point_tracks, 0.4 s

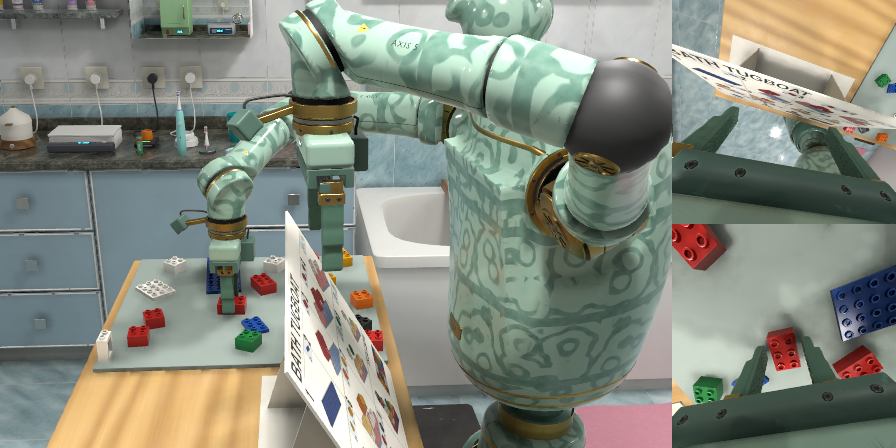R -183 130 1329, 0 94 35, 0 -35 94, 45. L -13 15 830, 0 94 35, -15 -34 93, 110. Base. Camera 619, 0 -94 -35
0: (226.3, 233.6, 1.287)
1: (227.0, 306.5, 1.299)
2: (231.8, 290.2, 1.359)
10: (322.4, 128.2, 0.789)
11: (316.0, 216.7, 0.891)
12: (331.9, 259.9, 0.770)
base: (0.000, 0.000, 0.000)

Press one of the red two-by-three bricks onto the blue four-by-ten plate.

0: (226.8, 231.8, 1.287)
1: (228.5, 301.5, 1.310)
2: (231.5, 291.5, 1.347)
10: (322.6, 128.1, 0.789)
11: (316.2, 216.6, 0.891)
12: (332.2, 259.8, 0.770)
